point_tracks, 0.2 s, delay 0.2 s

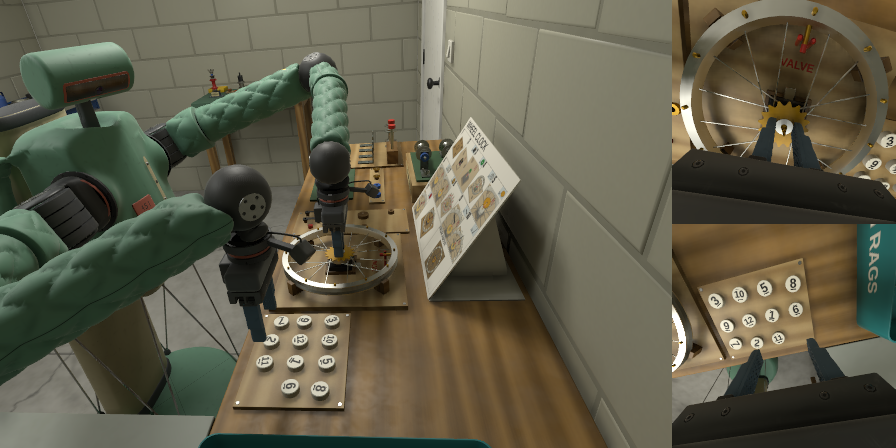R -113 147 650, 8 87 48, -8 49 -87, 62. L 7 56 950, 9 87 48, -8 49 -87, 23. Base. Camera 559, -8 -87 -48
0: (249.4, 252.4, 0.592)
1: (269.1, 299.6, 0.685)
2: (256.8, 335.2, 0.614)
10: (333.2, 200.3, 0.892)
11: (337.4, 252.3, 0.931)
12: (338.8, 242.3, 0.968)
base: (0.000, 0.000, 0.000)

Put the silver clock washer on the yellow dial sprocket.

0: (249.4, 252.5, 0.592)
1: (269.2, 299.7, 0.685)
2: (256.9, 335.3, 0.614)
10: (333.3, 200.1, 0.892)
11: (337.3, 253.9, 0.925)
12: (339.2, 240.4, 0.975)
